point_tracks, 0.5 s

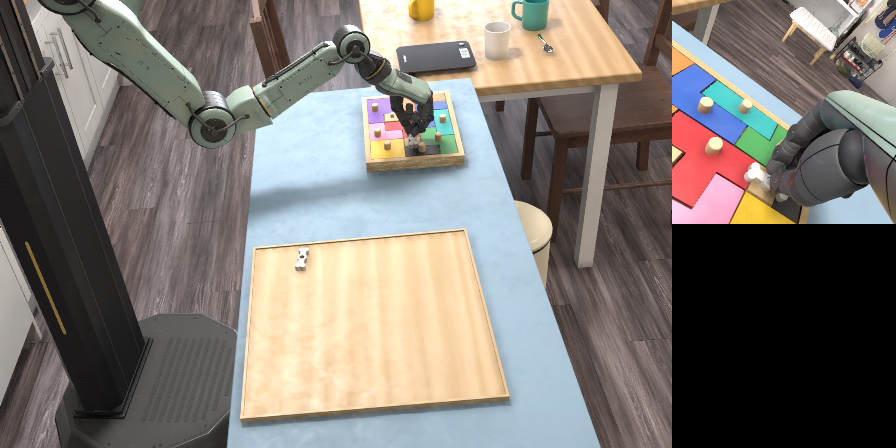R 175 -225 1854, 9 78 62, 100 -8 -4, 0, tips 20 51 148, 30 62 150, 8 61 149, -14 52 68. Base. Camera 1848, -9 -78 -61
0: (408.8, 79.9, 1.780)
1: (406.1, 126.5, 1.854)
2: (414.7, 125.7, 1.854)
3: (0.020, 0.051, 0.148)
4: (0.030, 0.062, 0.150)
5: (0.008, 0.061, 0.149)
6: (-0.014, 0.052, 0.068)
base: (0.000, 0.000, 0.000)

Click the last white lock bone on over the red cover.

0: (390.8, 85.0, 1.716)
1: (383.3, 133.3, 1.791)
2: (402.9, 131.9, 1.789)
3: (0.020, 0.034, 0.149)
4: (0.032, 0.077, 0.150)
5: (0.008, 0.077, 0.150)
6: (-0.013, 0.049, 0.080)
